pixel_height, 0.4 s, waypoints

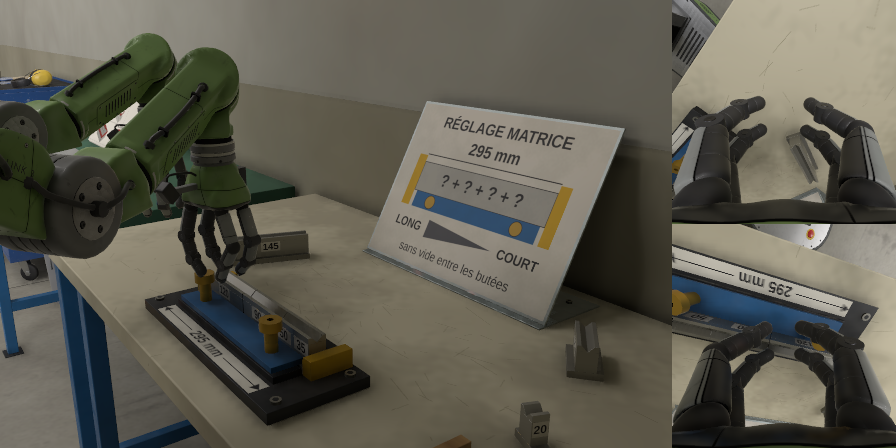R -166 337 903, 1 100 -1, -78 1 63, 24, tips 18 -20 146, 18 20 147, -18 20 146, -18 -20 146. L -314 325 1191, 0 100 -1, 16 1 99, 42, tips 18 29 147, 18 -29 147, -18 -29 147, -18 29 147. Base. Camera 441, 0 29 96, 100 1 0

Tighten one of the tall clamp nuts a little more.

R205255104500430500498t500502500i500498500m500498500r500502500 L163203116501500500500t500499500i500500500m500500500r500500500 B500500500
